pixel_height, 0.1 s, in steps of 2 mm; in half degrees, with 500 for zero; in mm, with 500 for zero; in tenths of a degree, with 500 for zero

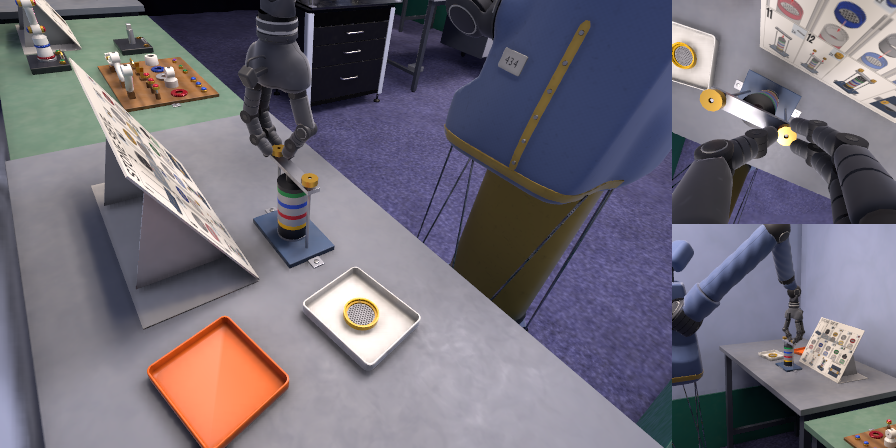R -70 347 613, 1 100 1, -85 0 52, 15, tips 0 -19 176, 15 17 178, -15 19 178. Base. Camera 1347, 5 65 76, 100 -8 0

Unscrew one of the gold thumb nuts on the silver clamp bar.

R279143501499453500485t500516494i500487495m500488495 B500500500
